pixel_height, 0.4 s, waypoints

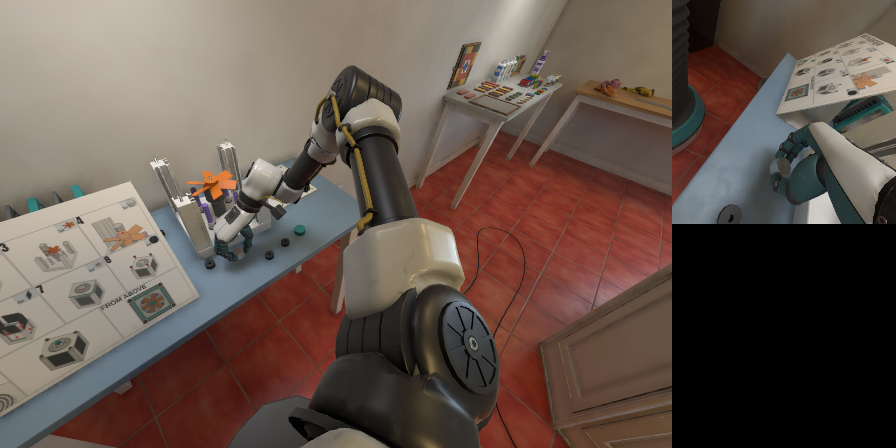R -213 565 440, 0 100 0, -78 0 -63, 20, tips 15 28 124, 23 64 125, 6 63 125, -10 41 57, -22 42 51. Base. Head -64 42. Camera 610, 6 70 71, 100 -9 0

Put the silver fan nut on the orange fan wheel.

R237240086500465500485t501513497i499493498m500494498r500502499l500500500 B500500500 E501500
